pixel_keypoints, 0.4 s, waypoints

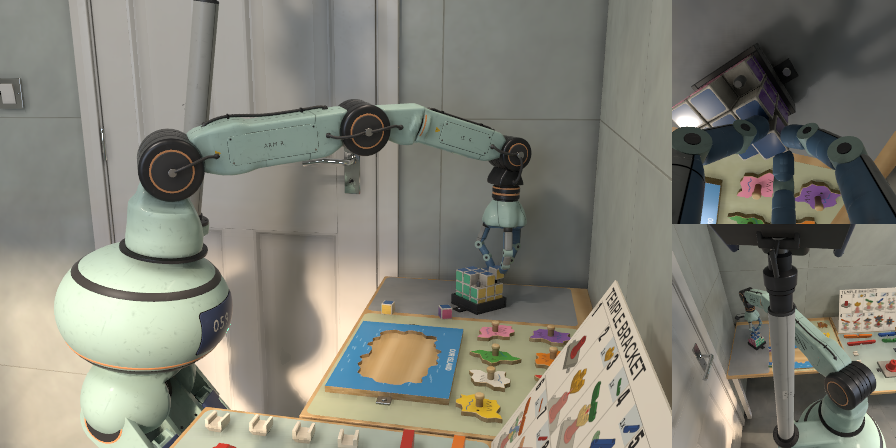R 371 91 1524, -1 98 21, 86 12 -49, 15, tips 0 -22 146, 5 3 146, -17 9 147. Base. Camera 1277, -2 -97 -24

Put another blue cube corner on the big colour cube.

R666481500653556502673561498t500494500i505503500m495503500 B500500500
